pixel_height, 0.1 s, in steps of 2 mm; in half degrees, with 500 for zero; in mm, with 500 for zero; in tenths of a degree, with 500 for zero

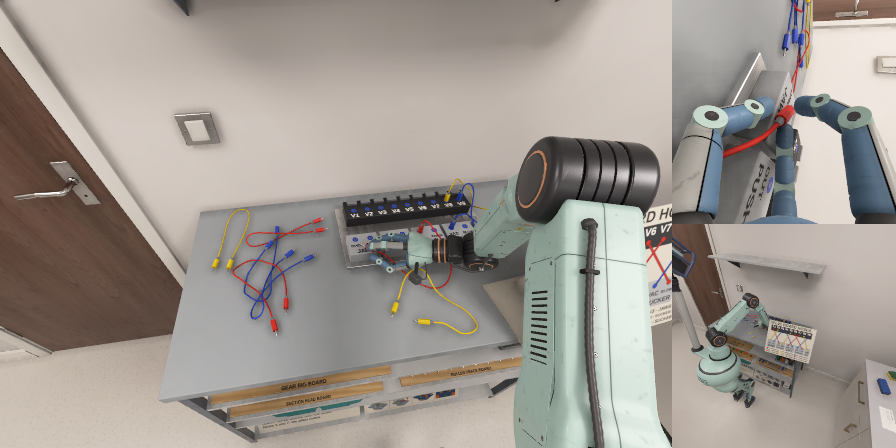R 99 607 467, -92 31 25, -10 -80 59, 23, tips 0 -19 147, 17 10 147, -17 11 147. Base. Camera 1523, 0 74 68, 100 0 0

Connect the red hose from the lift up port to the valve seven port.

R373250457502496504501t500500499i500500500m498499500 B500500500
